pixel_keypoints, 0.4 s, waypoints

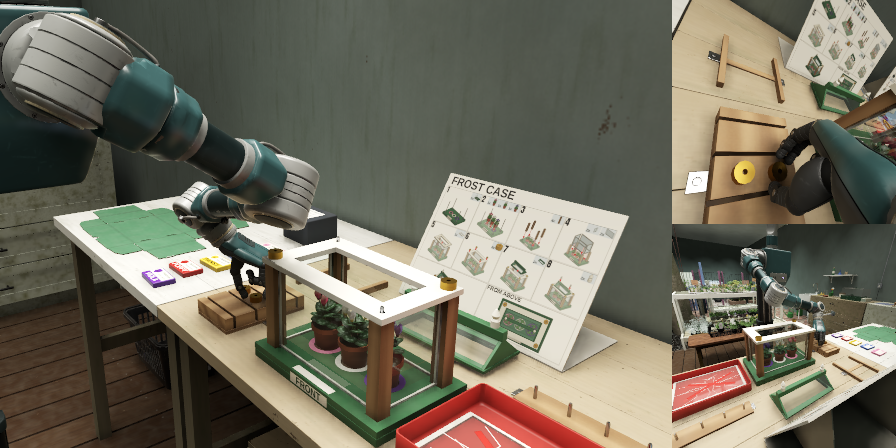R -169 142 1232, -1 95 30, 99 -3 12, 30, tips 15 26 124, 23 70 125, 6 70 125, -10 40 65, -22 39 59. Base. Camera 565, 1 -95 -30

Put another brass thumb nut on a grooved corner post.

R417521501410603502428601501t500503501i500493500m500492500r500500502l500500501 B500500500
